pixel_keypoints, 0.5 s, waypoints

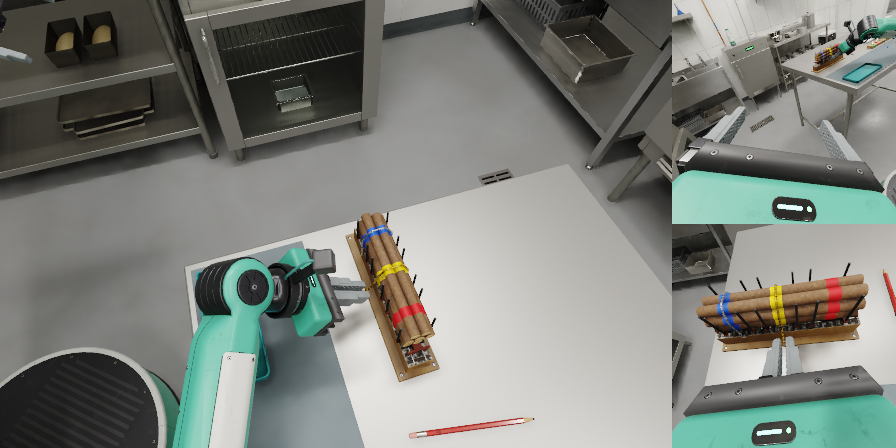R 33 102 647, 73 12 67, 35 78 -52, 7. L -535 -350 766, 96 27 9, -26 96 -12, 110. Camera 1518, -3 -54 -84

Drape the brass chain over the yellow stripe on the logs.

R459597504520591500525608506 L136172500187254500212156500
